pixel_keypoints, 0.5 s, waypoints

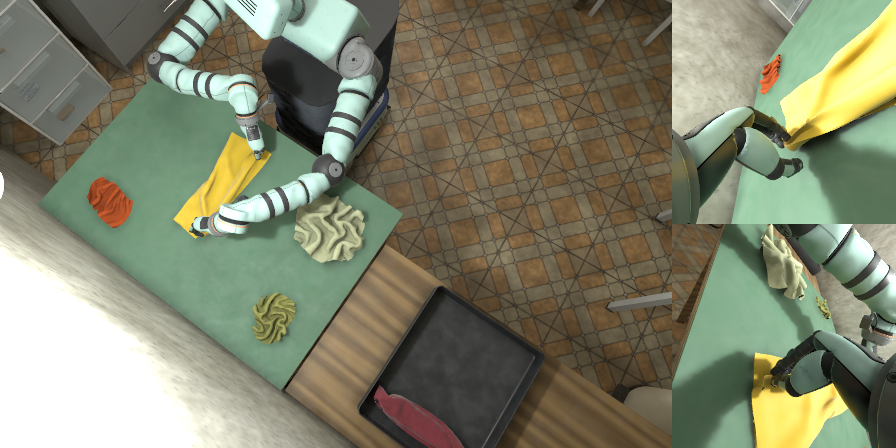R -233 -213 1317, -15 29 95, 29 93 -24, 0, tips 11 31 104, 18 40 105, 6 42 105. L -359 24 1254, -9 38 92, 98 17 2, 26, tips 13 -20 104, 18 -58 105, 4 -59 106. Base. Camera 1245, -1 -25 -97

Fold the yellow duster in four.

R419363499421388500422397500t507532482i497478487m498490494 L366485488381511489368508489t500500500i500499500m500500500 B500500500
